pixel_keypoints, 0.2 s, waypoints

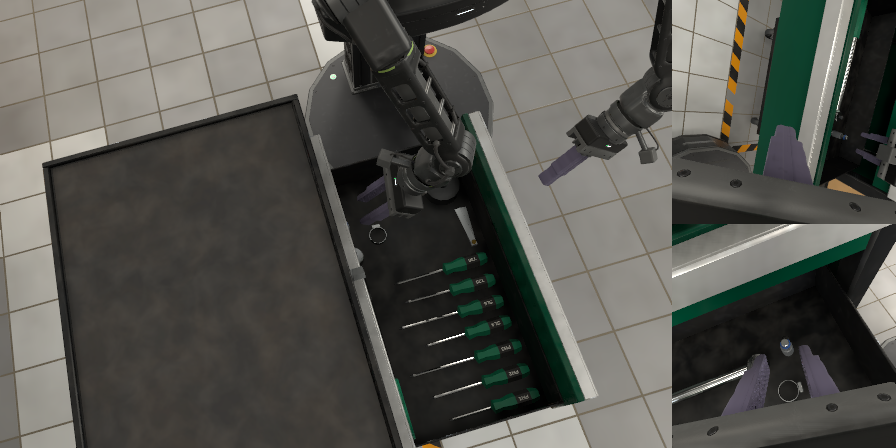R 61 -31 1252, -53 34 77, -10 -93 35, 38. L 417 -92 1223, -56 54 63, -77 -6 -63, 0. Camera 1954, -6 -35 -94

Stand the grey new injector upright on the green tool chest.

R556450520524504518520464518 L759372500
